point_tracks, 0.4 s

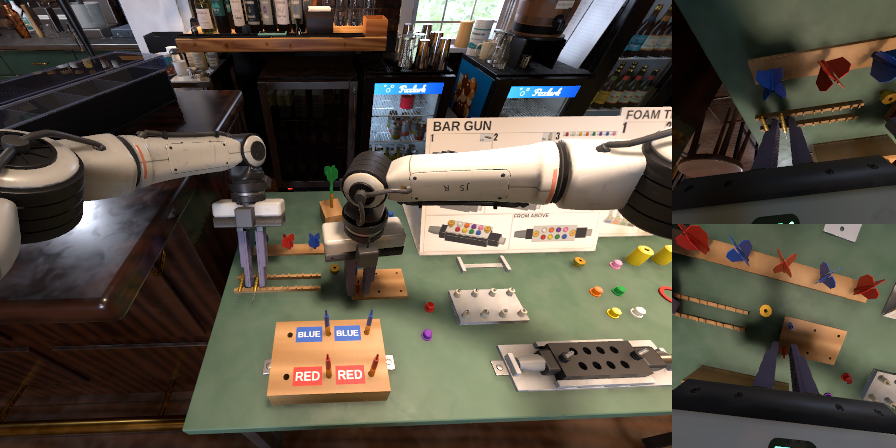R 44 127 550, 0 72 69, 99 -9 9, 20. L -166 115 572, 1 97 24, 100 -2 2, 17. Base. Camera 1351, 0 -72 -69
0: (360.7, 246.5, 0.467)
1: (346.9, 287.3, 0.548)
2: (366.7, 285.1, 0.552)
10: (250.3, 222.4, 0.543)
11: (264.1, 278.1, 0.572)
12: (246.5, 278.5, 0.572)
base: (0.000, 0.000, 0.000)

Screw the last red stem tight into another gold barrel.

0: (360.8, 246.5, 0.467)
1: (351.8, 286.7, 0.549)
2: (361.8, 285.6, 0.551)
10: (250.3, 222.5, 0.543)
11: (260.1, 278.3, 0.572)
12: (250.5, 278.5, 0.572)
